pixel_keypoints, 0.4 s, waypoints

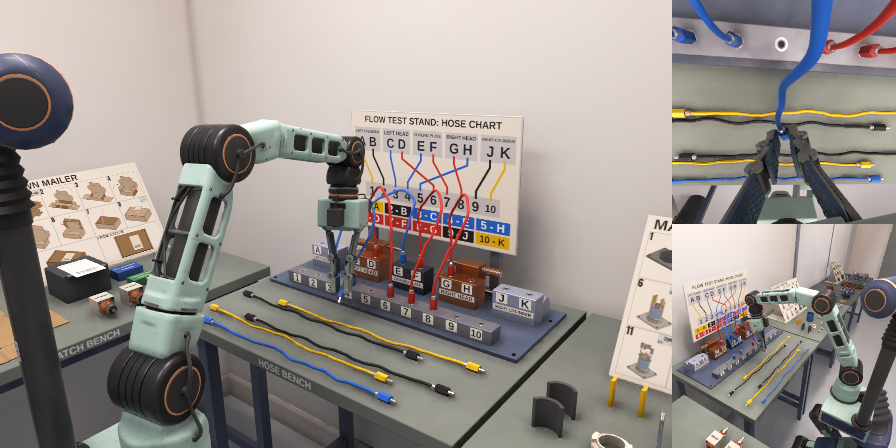R 12 128 1219, -2 99 11, 92 6 -38, 14. Base. Camera 572, -4 -96 -29

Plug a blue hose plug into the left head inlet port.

R464479570468548593475550595 B500500500
